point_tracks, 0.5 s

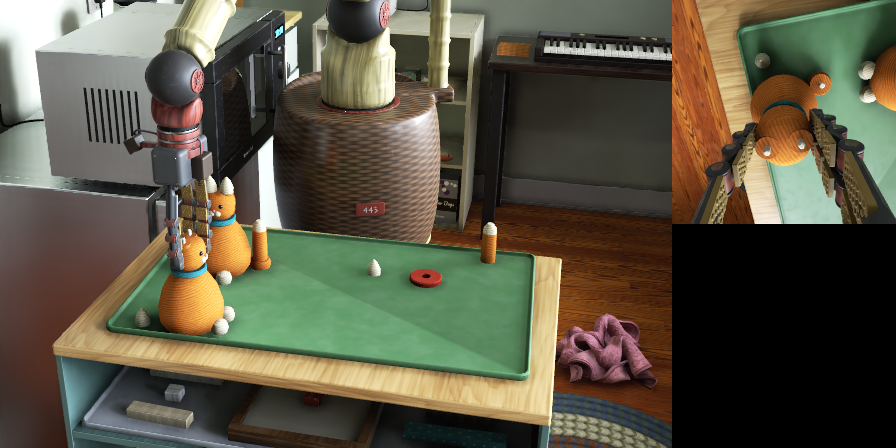R -237 38 1515, 0 91 42, 34 -39 85, 55. Camera 1628, 0 -91 -42
0: (180.7, 176.6, 1.465)
1: (174.4, 256.9, 1.483)
2: (196.8, 237.2, 1.547)

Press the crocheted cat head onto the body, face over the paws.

0: (180.4, 175.7, 1.465)
1: (171.8, 258.1, 1.476)
2: (198.7, 234.5, 1.554)
